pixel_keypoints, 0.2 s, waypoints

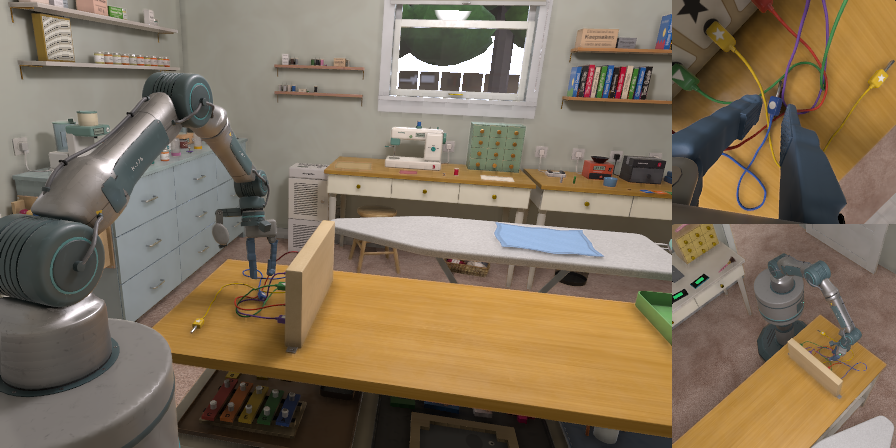R -218 138 1272, 6 100 0, -95 6 -30, 28. Base. Camera 1382, 4 -95 -30

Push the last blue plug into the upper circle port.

R417518503429581504411584504 B500500500
